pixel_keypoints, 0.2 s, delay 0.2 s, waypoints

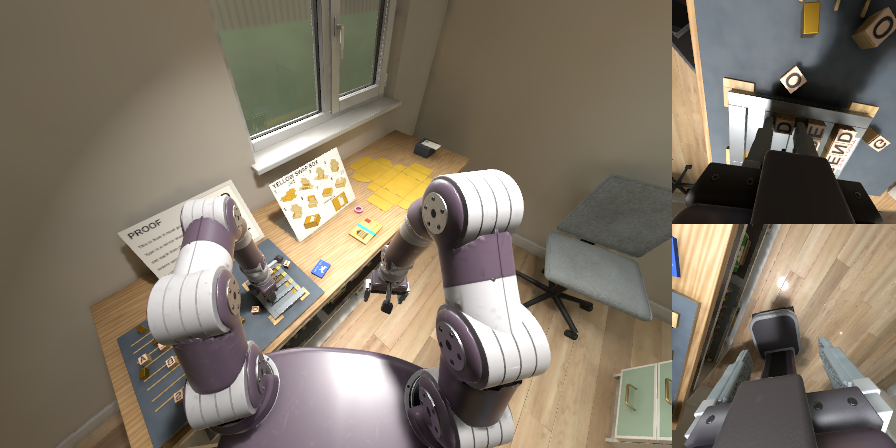R 147 229 702, 0 67 74, 100 6 -5, 94. L -249 265 836, 0 67 74, -72 -52 47, 31. Base. Camera 854, 0 -67 -74

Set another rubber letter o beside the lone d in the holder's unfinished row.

R552580500 L419585460422601466434616463 B500500500
